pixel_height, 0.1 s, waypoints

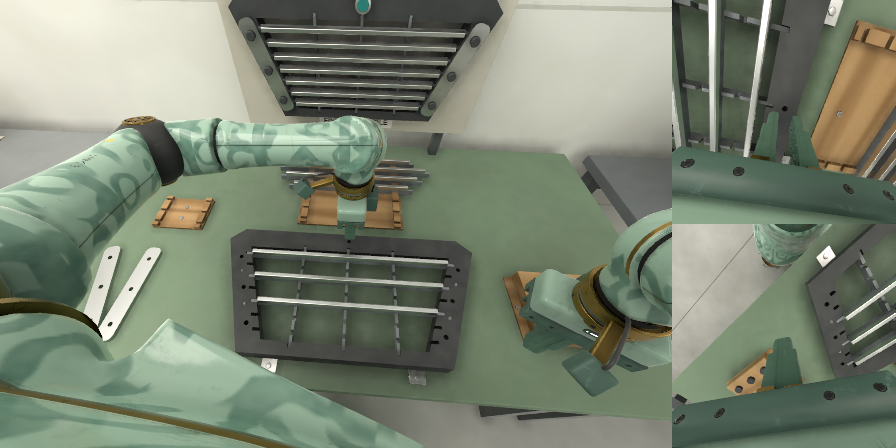R 270 392 99, -1 100 0, -85 -1 53, 0. L 29 460 336, 0 100 0, 7 0 100, 15. Base. Head 23 53. Camera 544, 0 80 61, 100 0 0

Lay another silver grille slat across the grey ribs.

R535340152500501499500 L350201084500500500503 B500500500 E500500
